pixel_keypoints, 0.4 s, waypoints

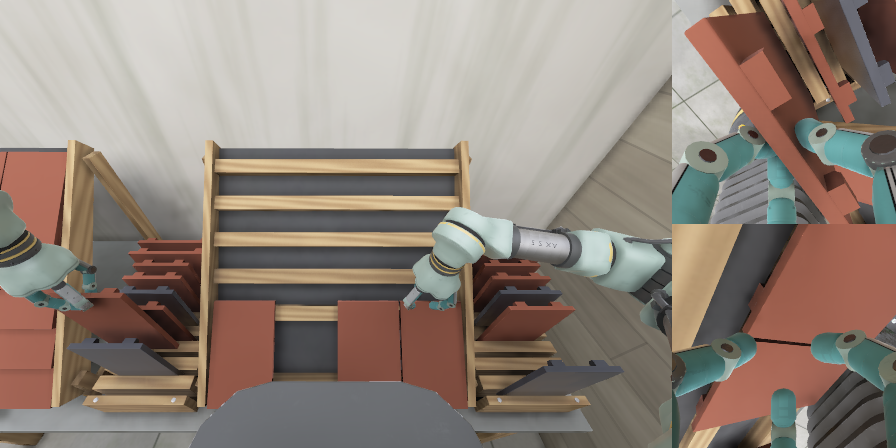R 205 178 571, -3 68 74, 0 74 -68, 41, tips 0 -29 147, 25 14 146, -24 14 146. L -518 159 490, 0 74 67, 0 -67 74, 5, tips 0 16 146, 3 -5 145, -6 -6 142. Base. Head 0 42. Camera 1541, 0 -74 -67

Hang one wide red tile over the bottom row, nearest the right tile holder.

R665574471633595479644637467t500499500i500500500m500500500 L163487304237551356216580317t500472482i475522474m523516479 B500500500 E500500
